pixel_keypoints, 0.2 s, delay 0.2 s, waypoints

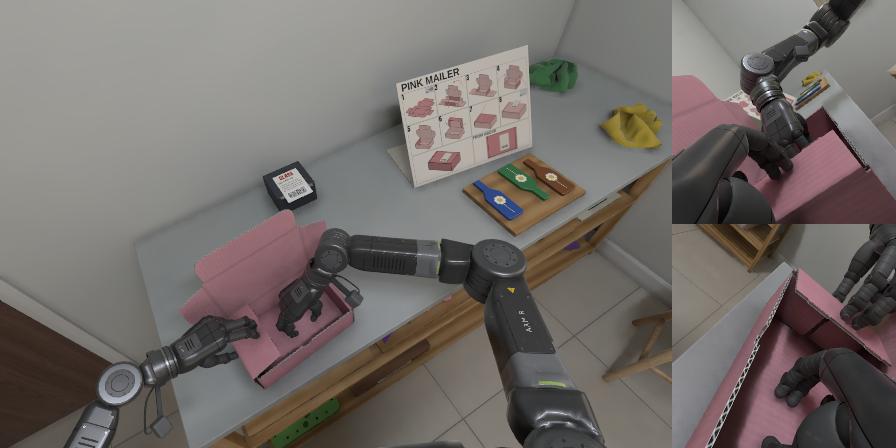R -72 228 841, 6 61 79, -85 45 -28, 37, tips 16 24 123, 23 76 125, 6 76 125, -10 41 65, -21 39 59. L -192 248 753, 50 24 83, -63 76 16, 52, tips 15 -13 124, 24 -80 125, 6 -81 125, -10 -40 65, -21 -39 59. Base. Camera 1561, -8 -62 -78

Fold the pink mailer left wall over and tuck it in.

R462613511482637510458658508t500494501i500500501m500501501r500500499l499500499 L373669518401694511422661525t500494500i500503500m500502500r500500500l500500500 B500500500
